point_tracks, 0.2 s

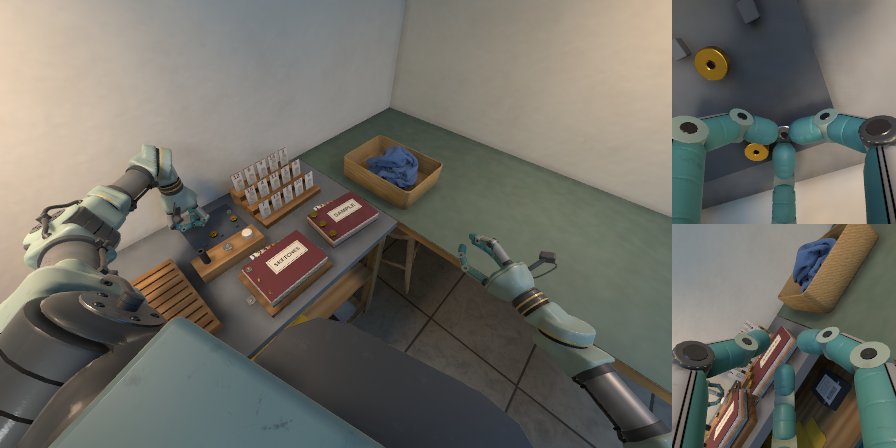R 333 48 632, -39 -68 63, 10 64 76, 26, tips 0 -21 146, 18 10 146, -18 11 146. L -451 2 824, 0 66 75, -62 59 -52, 11, tips 0 13 133, 12 -7 133, -12 -7 133. Base. Head 28 48. Camera 647, 0 -66 -75
0: (511.0, 282.9, 0.556)
1: (473.9, 237.0, 0.614)
2: (468.4, 248.0, 0.649)
3: (0.000, -0.021, 0.146)
4: (0.018, 0.010, 0.146)
5: (-0.018, 0.011, 0.146)
10: (176.4, 195.9, 0.734)
11: (189.1, 226.6, 0.816)
12: (197.9, 220.9, 0.832)
13: (0.000, 0.013, 0.133)
14: (0.012, -0.007, 0.133)
15: (-0.012, -0.007, 0.133)
base: (0.000, 0.000, 0.000)
head: (0.483, 0.844)

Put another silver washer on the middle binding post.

0: (511.0, 282.9, 0.557)
1: (474.0, 236.9, 0.614)
2: (468.4, 248.0, 0.649)
3: (0.000, -0.022, 0.146)
10: (174.3, 190.5, 0.704)
11: (189.4, 221.9, 0.789)
12: (195.4, 218.1, 0.800)
13: (0.000, 0.010, 0.131)
14: (0.007, -0.004, 0.129)
15: (-0.007, -0.004, 0.129)
head: (0.481, 0.844)
